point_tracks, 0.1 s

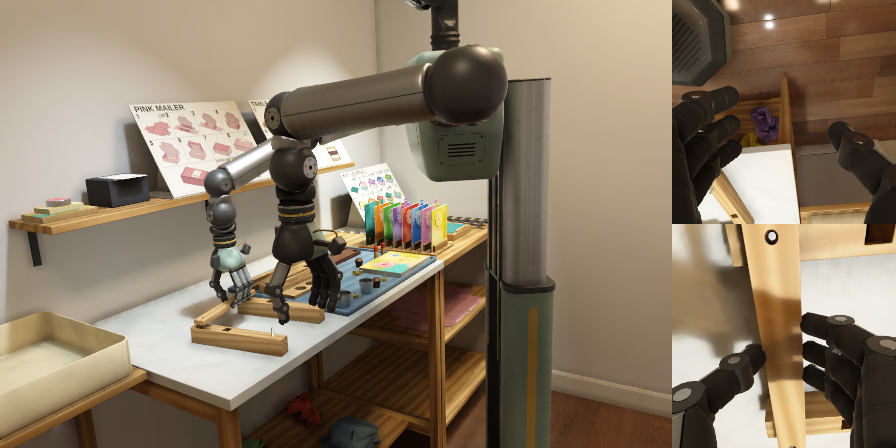R -280 201 1449, 7 98 19, 91 1 -42, 25, tips 0 -22 144, 23 20 146, 0 20 147, -23 20 147. L -54 137 901, 6 97 22, -71 19 -68, 66, tips 0 43 145, 23 -41 147, 0 -41 147, -23 -41 147. Base. Camera 560, -6 -98 -21
0: (225.4, 254.5, 1.426)
1: (223.7, 297.1, 1.459)
2: (237.5, 298.3, 1.440)
3: (0.000, -0.022, 0.144)
4: (0.023, 0.020, 0.146)
5: (0.000, 0.020, 0.147)
6: (-0.023, 0.020, 0.147)
10: (297.5, 235.6, 0.875)
11: (282.7, 313.2, 0.872)
12: (321.4, 298.1, 0.930)
13: (0.000, 0.043, 0.145)
14: (0.023, -0.041, 0.147)
15: (0.000, -0.041, 0.147)
16: (-0.023, -0.041, 0.147)
base: (0.000, 0.000, 0.000)

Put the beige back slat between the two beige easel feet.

0: (225.9, 256.7, 1.427)
1: (226.3, 299.5, 1.457)
2: (235.5, 300.3, 1.444)
3: (0.000, -0.006, 0.138)
4: (0.023, 0.012, 0.144)
5: (0.000, 0.011, 0.144)
6: (-0.023, 0.011, 0.144)
10: (297.5, 235.6, 0.875)
11: (282.6, 313.1, 0.872)
12: (321.4, 298.0, 0.930)
